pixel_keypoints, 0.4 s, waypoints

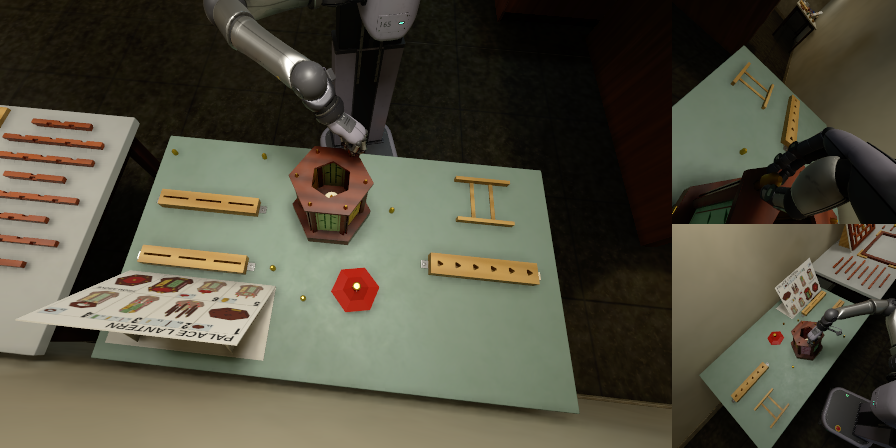R 39 -185 745, -1 37 93, 90 41 -15, 8, tips 13 26 104, 20 47 106, 6 47 105, -9 35 47. Base. Camera 865, 1 -36 -93

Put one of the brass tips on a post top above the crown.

R519341521510388516518393518t501515495i498492497m499493497r500500500
